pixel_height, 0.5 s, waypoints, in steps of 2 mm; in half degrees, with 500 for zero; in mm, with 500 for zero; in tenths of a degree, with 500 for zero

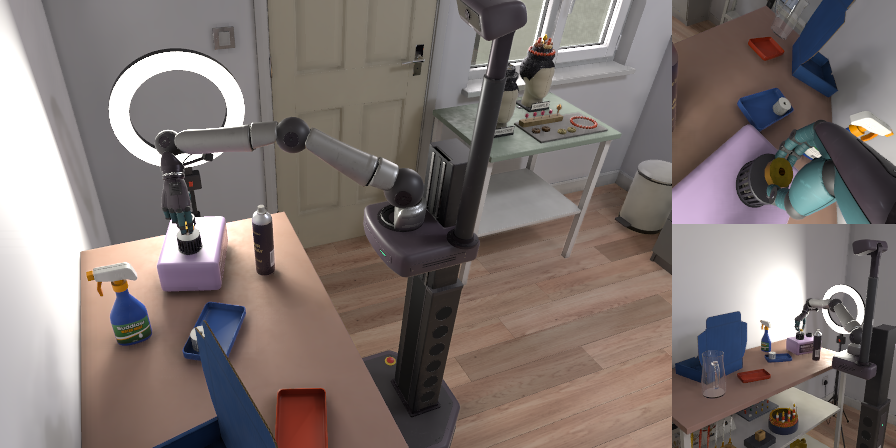R -408 933 1247, 0 100 0, 26 0 -97, 29, tips 16 25 124, 24 69 125, 5 68 125, -10 43 56, -22 41 51. Base. Camera 2120, 1 59 81, 100 -2 0

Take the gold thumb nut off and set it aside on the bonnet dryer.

R200209593500546500485t502522494i499488497m501490496r500500500l501499501 B500500500
